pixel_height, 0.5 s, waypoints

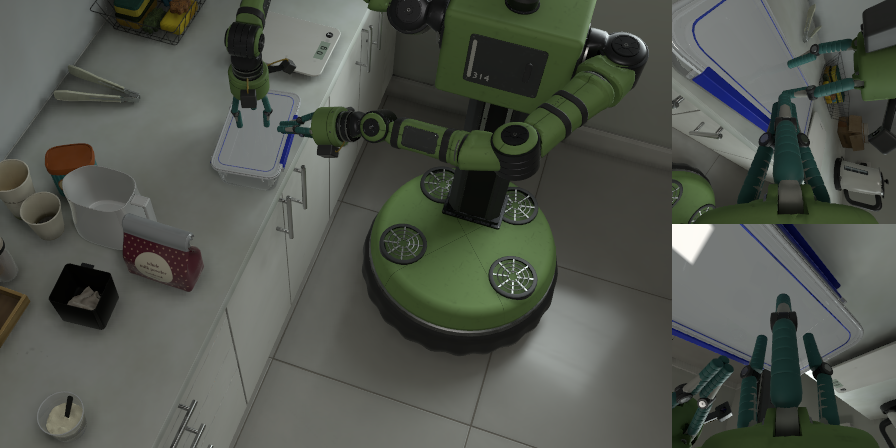R -174 1416 1218, 0 100 0, -88 0 47, 54. L -103 1394 1169, -86 40 31, -38 -91 14, 2. Camera 1500, 0 83 55, 100 -1 0

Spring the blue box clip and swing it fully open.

R252118075501500500499 L282133088500500500499
